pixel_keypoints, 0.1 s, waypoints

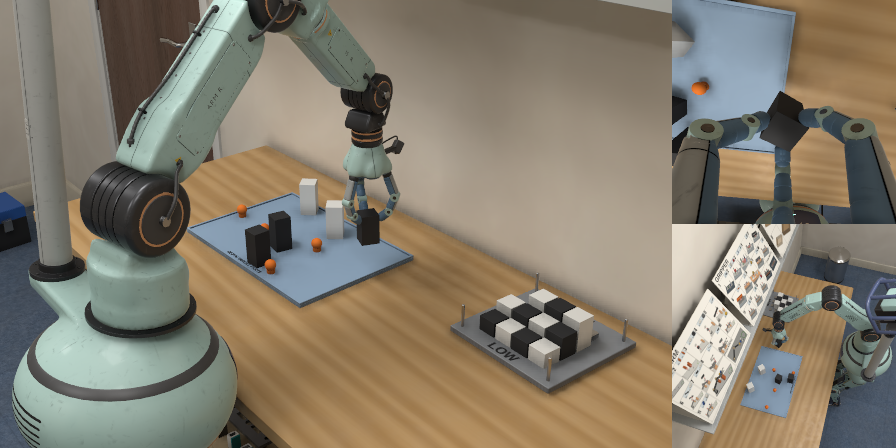R 63 -21 1737, 2 90 44, 28 42 -86, 35, tips 0 -24 144, 24 12 145, -24 12 145. Base. Camera 897, -3 -90 -44

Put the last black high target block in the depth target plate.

R565404476561483473569496480t500512495i479490490m520490490 B500500500
